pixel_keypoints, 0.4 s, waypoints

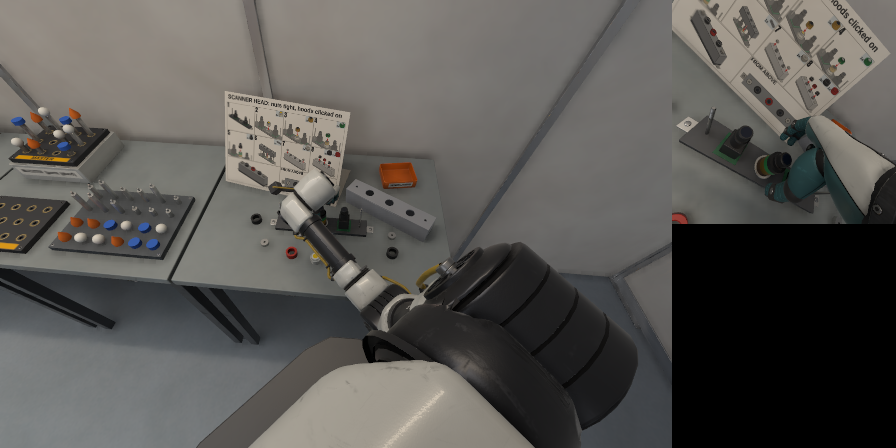R -47 -43 831, 0 61 80, 10 -79 60, 69, tips 15 5 124, 24 89 126, 6 88 126, -10 40 66, -22 39 60. Base. Head -41 53. Camera 1539, 0 -60 -80

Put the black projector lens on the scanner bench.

R481438508482496512485465504t500500500i500500500m500501500r500500499l501501499 B500500500
